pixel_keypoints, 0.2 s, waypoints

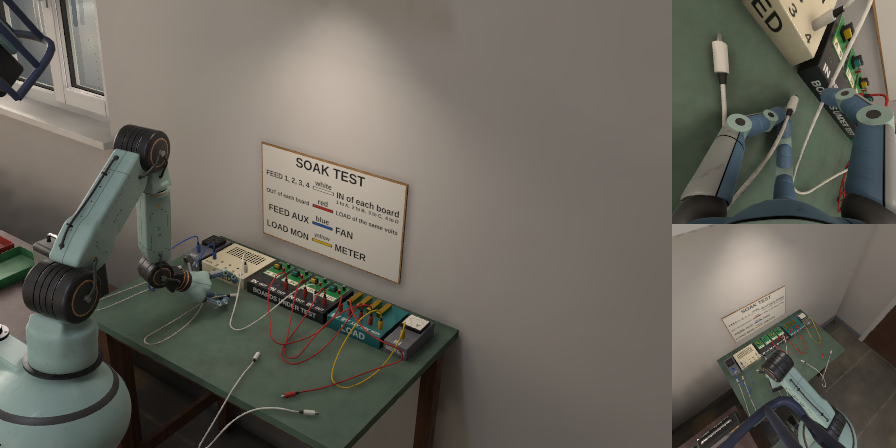R -320 208 2028, 59 34 73, 80 -11 -60, 30, tips 0 -7 146, 47 27 147, -7 5 146. Base. Camera 1131, 3 -89 -45

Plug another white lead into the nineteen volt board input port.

R357589500383607499393606501t500501500i501501500m502499499 B500500500
